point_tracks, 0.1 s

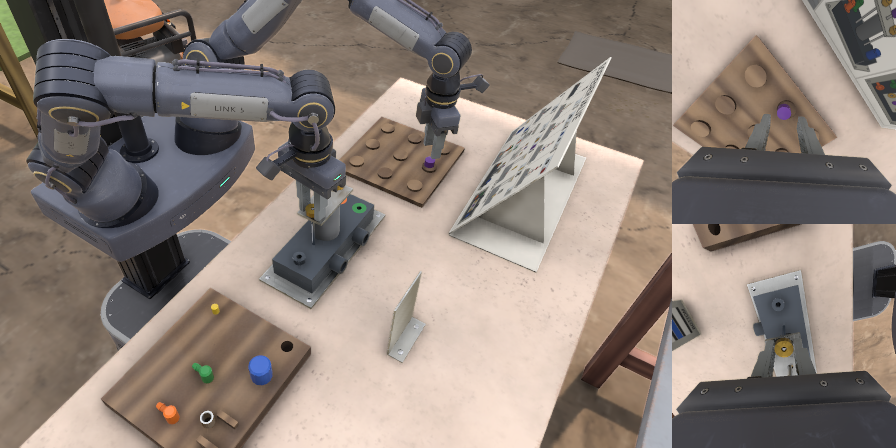R -42 -28 922, -2 68 73, -76 -49 44, 25. L 215 -172 1162, -1 68 73, 21 72 -66, 37. Base. Camera 806, 1 -68 -73
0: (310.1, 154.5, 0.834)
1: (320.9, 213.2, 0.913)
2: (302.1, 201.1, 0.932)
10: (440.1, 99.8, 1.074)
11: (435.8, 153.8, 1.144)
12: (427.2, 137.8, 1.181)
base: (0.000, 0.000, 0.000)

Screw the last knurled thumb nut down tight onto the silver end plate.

0: (310.8, 154.0, 0.834)
1: (315.4, 213.0, 0.912)
2: (308.7, 200.2, 0.933)
10: (440.2, 99.8, 1.075)
11: (435.9, 153.8, 1.144)
12: (427.3, 137.9, 1.182)
